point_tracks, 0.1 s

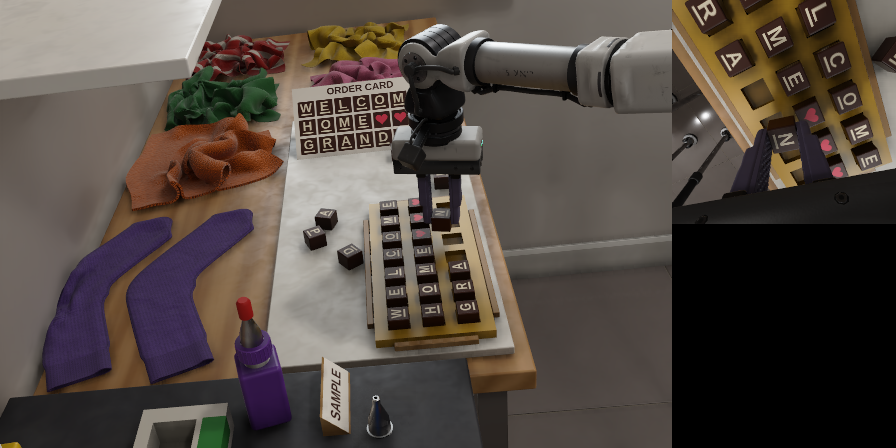R 143 -15 1108, 12 83 54, -97 -3 26, 25. Camera 671, -12 -83 -54
0: (435.7, 132.9, 1.043)
1: (457.3, 212.3, 1.102)
2: (423.8, 211.5, 1.114)

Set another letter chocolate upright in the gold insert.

0: (447.6, 152.6, 1.022)
1: (468.7, 230.7, 1.084)
2: (435.9, 233.5, 1.088)
